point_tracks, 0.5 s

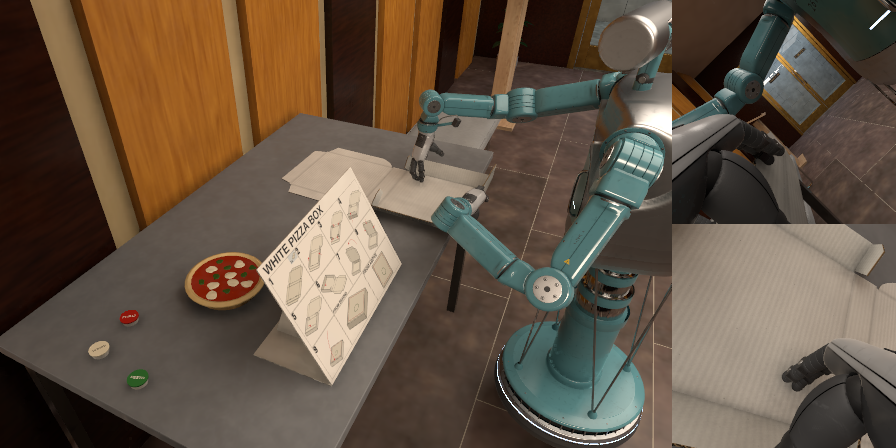R 313 -191 1678, 41 49 77, -66 74 -13, 96, tips 15 -12 123, 21 101 126, 4 102 126. L 390 -23 1403, 29 43 86, -46 85 -26, 96, tips 15 12 123, 21 -105 125, 4 -106 125. Base. Camera 885, -2 -81 -59
0: (419.2, 143.4, 1.585)
1: (440.3, 152.7, 1.685)
2: (418.2, 178.3, 1.670)
3: (0.015, -0.012, 0.123)
4: (0.021, 0.101, 0.126)
5: (0.004, 0.102, 0.126)
10: (472.9, 194.1, 1.300)
11: (467.3, 232.4, 1.387)
12: (483.4, 197.2, 1.418)
13: (0.015, 0.012, 0.123)
14: (0.021, -0.105, 0.125)
15: (0.004, -0.106, 0.125)
base: (0.000, 0.000, 0.000)

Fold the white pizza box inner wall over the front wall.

0: (427.7, 142.5, 1.612)
1: (443.0, 160.2, 1.716)
2: (420.1, 180.1, 1.679)
3: (0.016, -0.011, 0.123)
4: (0.022, 0.106, 0.124)
5: (0.003, 0.118, 0.123)
10: (458.7, 193.4, 1.312)
11: (456.5, 231.3, 1.399)
12: (480.6, 198.8, 1.413)
13: (0.015, 0.013, 0.123)
14: (0.021, -0.107, 0.124)
15: (0.004, -0.105, 0.125)
